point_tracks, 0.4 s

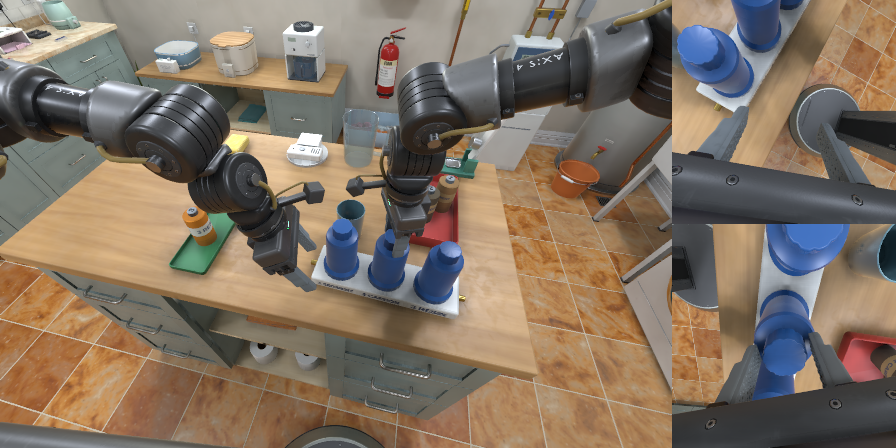R 116 31 584, 0 66 75, -12 -75 65, 52. L -49 71 516, 42 59 69, 4 75 -66, 74. Base. Head 5 49. Camera 636, 0 -66 -75
0: (403.5, 194.3, 0.494)
1: (397.9, 253.0, 0.560)
2: (388.7, 224.7, 0.608)
10: (268.2, 223.8, 0.432)
11: (307.0, 287.1, 0.485)
12: (308.1, 242.4, 0.546)
base: (0.000, 0.000, 0.000)
head: (0.086, 0.853)

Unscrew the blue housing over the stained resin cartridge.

0: (403.8, 194.5, 0.493)
1: (410.9, 244.7, 0.573)
2: (376.3, 231.9, 0.594)
